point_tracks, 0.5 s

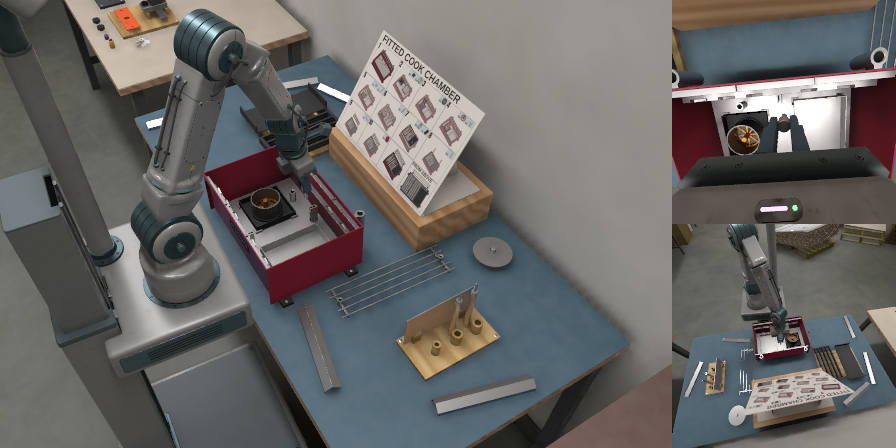R -79 -98 1562, 16 61 78, 50 63 -59, 16. Base. Camera 1252, 0 -68 -74
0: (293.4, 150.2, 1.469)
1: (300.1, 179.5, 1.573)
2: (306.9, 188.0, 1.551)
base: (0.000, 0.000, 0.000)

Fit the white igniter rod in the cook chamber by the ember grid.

0: (280.0, 141.1, 1.565)
1: (288.6, 170.9, 1.664)
2: (292.0, 175.3, 1.652)
